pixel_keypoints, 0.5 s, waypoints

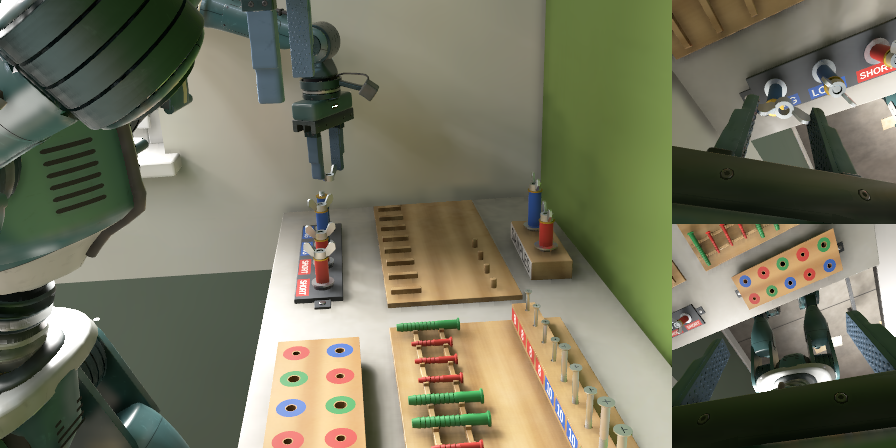R -42 -132 646, 7 93 36, -18 36 -91, 110. L -14 -96 1240, 8 93 35, -57 33 -75, 46. Base. Camera 1333, -7 -93 -36

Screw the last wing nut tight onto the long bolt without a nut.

R438102500 L473321522471429524487416520
